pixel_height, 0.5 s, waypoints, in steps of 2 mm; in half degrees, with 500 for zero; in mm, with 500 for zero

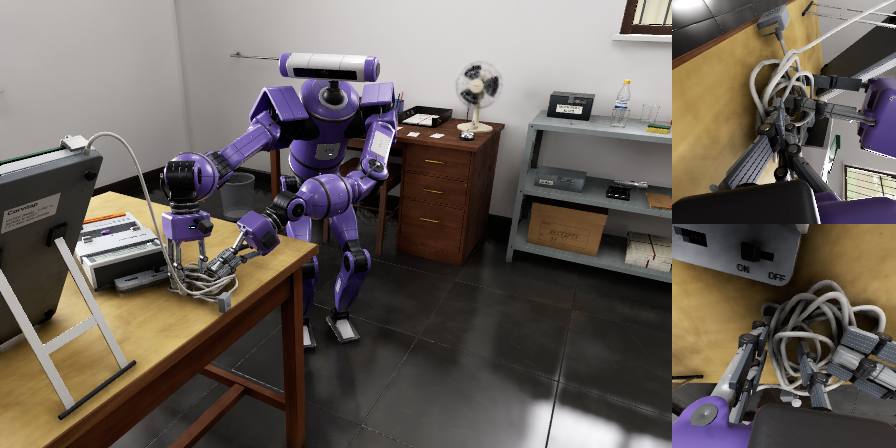R -337 585 998, 2 98 -21, 81 11 58, 44. L -285 583 1060, -67 43 -60, -32 -90 -30, 0. Camera 1376, 0 40 92, 100 -1 0

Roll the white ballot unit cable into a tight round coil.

R179283396501499501499 L217269394500500500500
